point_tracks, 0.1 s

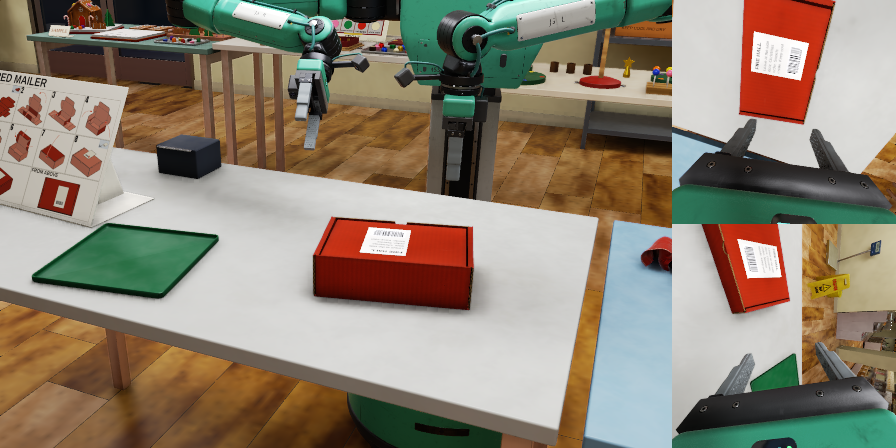R -56 -175 1274, -12 90 -41, -12 -42 -90, 90. L 196 -99 1142, -1 92 39, 18 -38 91, 79. Base. Camera 567, 0 -92 -39
0: (313.7, 75.8, 1.323)
1: (309.3, 144.3, 1.323)
2: (300.0, 111.8, 1.225)
10: (458.9, 91.5, 1.096)
11: (453.5, 154.8, 1.187)
12: (452.0, 172.9, 1.097)
base: (0.000, 0.000, 0.000)

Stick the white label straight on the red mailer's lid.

0: (313.6, 75.8, 1.323)
1: (309.2, 144.2, 1.323)
2: (299.8, 111.7, 1.225)
10: (482.9, 77.0, 1.077)
11: (475.7, 141.6, 1.173)
12: (476.1, 160.8, 1.074)
